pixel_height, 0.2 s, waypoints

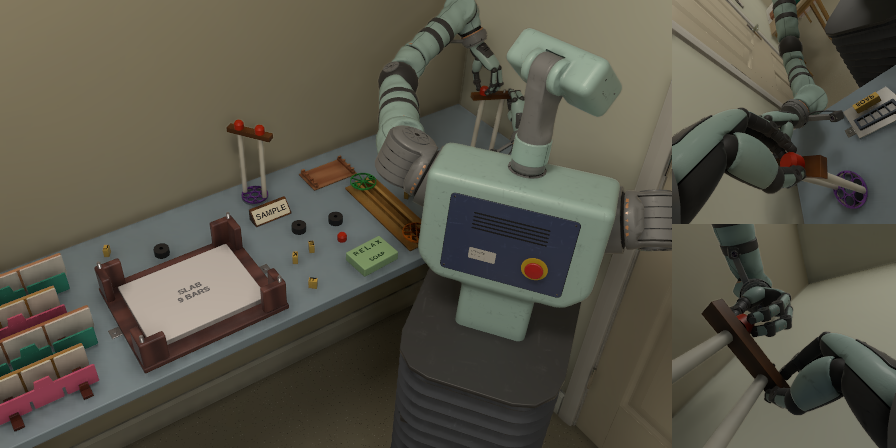R 451 1022 1672, -8 0 100, 0 -100 0, 2, tips 13 28 104, 13 47 106, 5 38 53. L 379 997 1660, 1 100 -1, -76 1 65, 15, tips 14 -25 104, 19 -52 104, 5 -54 105. Base. Camera 1221, 0 66 75, 100 0 0

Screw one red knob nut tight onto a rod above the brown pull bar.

R509094197499501500498t504530485i508465477m500500500 L483088222500475502499t500501500i500499500m500499500 B500500499
